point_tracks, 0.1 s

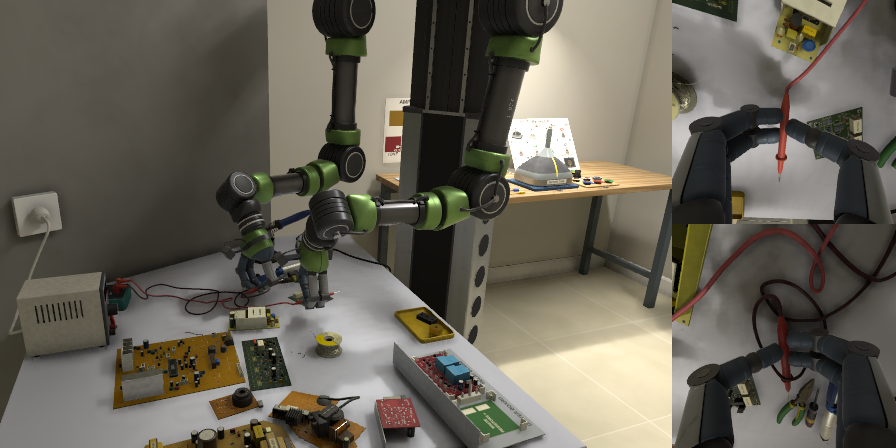R -180 156 1190, -2 95 31, -72 -23 66, 2, tips 0 -9 127, 12 10 130, -12 10 130. L -58 170 1097, -9 94 32, -40 -33 86, 1, tips 0 9 128, 12 -9 129, -12 -9 129. Base. Camera 543, 2 -95 -31
0: (255.8, 241.9, 1.153)
1: (260.3, 292.1, 1.183)
2: (254.3, 289.0, 1.198)
3: (0.000, -0.009, 0.127)
4: (0.012, 0.010, 0.130)
5: (-0.012, 0.010, 0.130)
10: (312.2, 250.8, 1.059)
11: (306.2, 300.6, 1.106)
12: (309.7, 305.2, 1.088)
13: (0.000, 0.009, 0.128)
14: (0.012, -0.009, 0.129)
15: (-0.012, -0.009, 0.129)
base: (0.000, 0.000, 0.000)

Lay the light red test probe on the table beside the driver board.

0: (255.5, 243.0, 1.154)
1: (259.7, 293.0, 1.184)
2: (254.3, 290.3, 1.197)
3: (0.000, 0.006, 0.117)
4: (0.012, -0.003, 0.123)
5: (-0.012, -0.003, 0.122)
10: (309.8, 258.2, 1.063)
11: (308.3, 308.1, 1.110)
12: (311.0, 312.4, 1.092)
13: (0.000, -0.006, 0.117)
14: (0.012, 0.004, 0.120)
15: (-0.012, 0.005, 0.120)
